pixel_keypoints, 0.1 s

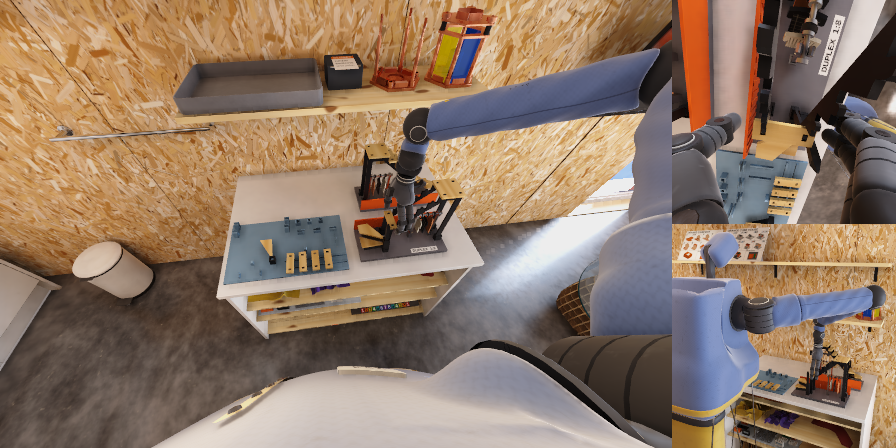R 222 -27 896, 0 64 77, 26 74 -62, 107, tips 0 -68 175, 15 59 178, -15 64 178. Head -9 52. Camera 842, 0 -62 -79

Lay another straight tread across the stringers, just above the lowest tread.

R564453500551472496563505504t500506501i500500500m500496500 E500500
